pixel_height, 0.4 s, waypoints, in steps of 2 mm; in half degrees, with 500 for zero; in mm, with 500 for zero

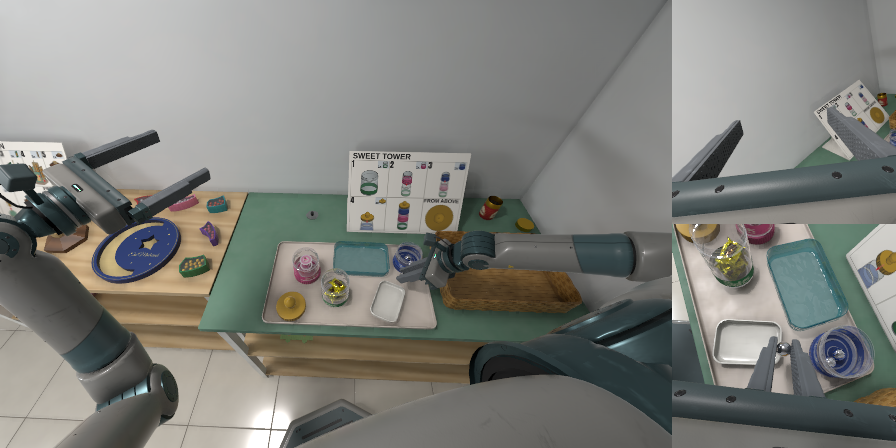R 204 697 400, -44 86 25, 49 0 87, 20. L -301 285 416, 54 7 84, 81 24 -54, 128. Camera 1582, 0 75 66, 100 0 0

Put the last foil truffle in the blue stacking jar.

R414249456488500479495 L175155648500500500500
